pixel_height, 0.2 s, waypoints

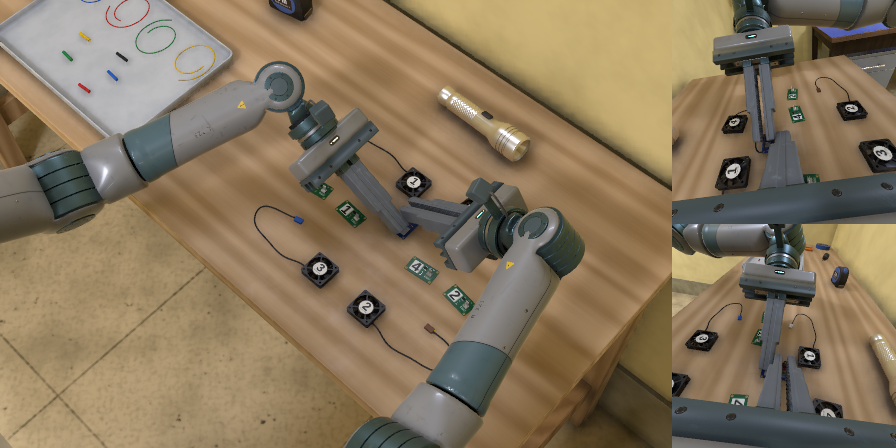R 58 1185 742, -60 57 56, 68 0 73, 7. L 33 1199 728, 63 53 -57, -68 1 -73, 0. Camera 1216, -4 85 52, 100 5 0

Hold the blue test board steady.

R414209029500500500493 L395231000502501504500
